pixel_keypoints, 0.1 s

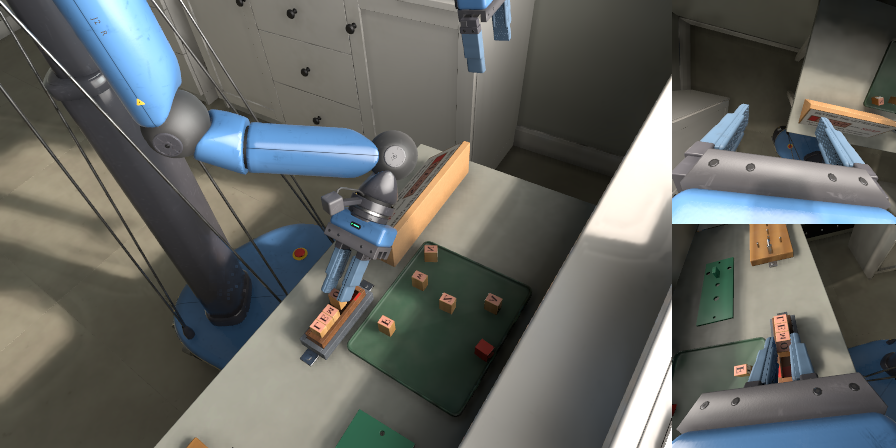R 3 102 793, -36 92 16, -78 -39 49, 21. L 265 -303 874, 29 68 67, -57 69 -46, 94. Base. Camera 737, -16 -64 -75

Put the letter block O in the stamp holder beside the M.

R529492502506601507496593494 L644139500 B500500500
